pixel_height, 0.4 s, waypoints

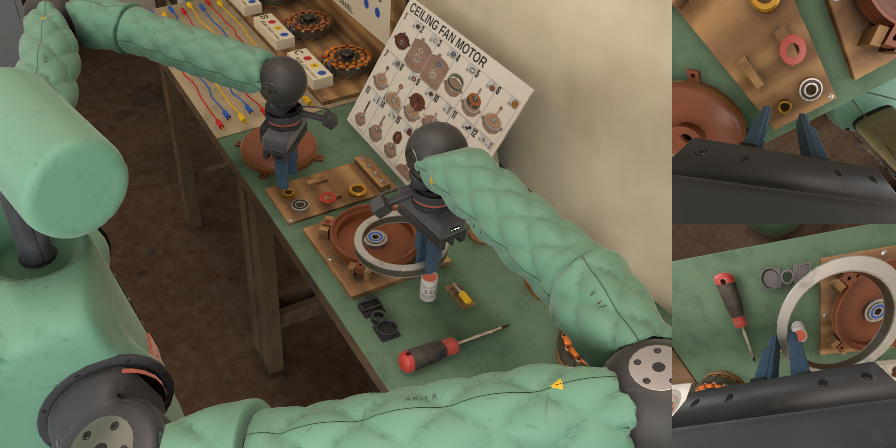R 140 848 906, 0 100 -2, -52 1 85, 14. L -98 908 1214, 0 100 0, -32 0 -95, 37. Camera 963, 0 65 76, 100 1 0

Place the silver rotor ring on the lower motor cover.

R406232101501489501486 L286175054500500501500
